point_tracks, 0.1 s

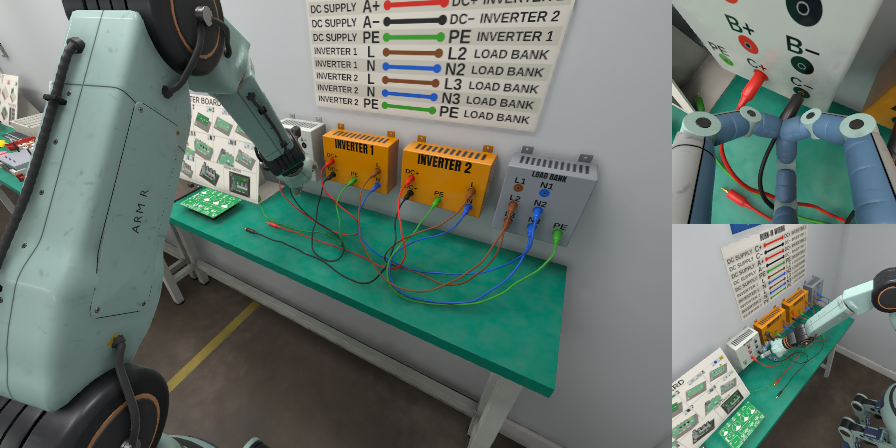R -100 -131 885, 3 4 100, 83 56 -5, 0, tips 0 -10 133, 4 2 131, -7 7 133. Camera 519, -6 -81 -58
0: (292.0, 166.4, 0.765)
1: (296.3, 174.0, 0.886)
2: (302.3, 178.0, 0.885)
3: (0.000, -0.010, 0.133)
4: (0.004, 0.002, 0.131)
5: (-0.007, 0.007, 0.133)

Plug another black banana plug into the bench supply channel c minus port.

0: (294.2, 165.0, 0.772)
1: (298.0, 172.4, 0.892)
2: (304.5, 176.8, 0.891)
3: (0.000, 0.004, 0.123)
4: (-0.011, -0.006, 0.118)
5: (0.010, -0.006, 0.116)
